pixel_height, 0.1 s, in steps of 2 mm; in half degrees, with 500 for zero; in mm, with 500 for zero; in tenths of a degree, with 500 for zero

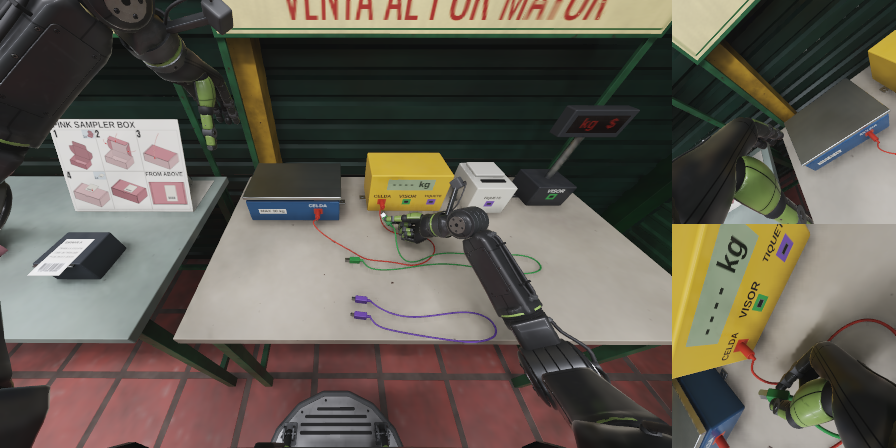R 164 476 482, -88 26 39, 43 79 43, 1, tips 15 34 125, 17 57 126, 7 45 63, -10 43 56, -22 42 51. L -222 184 441, 0 100 0, 0 0 -100, 96, tips 15 12 123, 21 -106 124, 4 -106 125, -13 -107 122, -28 -104 102. Base. Camera 1342, 0 71 70, 100 0 0

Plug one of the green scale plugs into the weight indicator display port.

R396216435484518518499t501516495i502484494m500499500r500499500l501499500 L222129579500500500500 B500500500
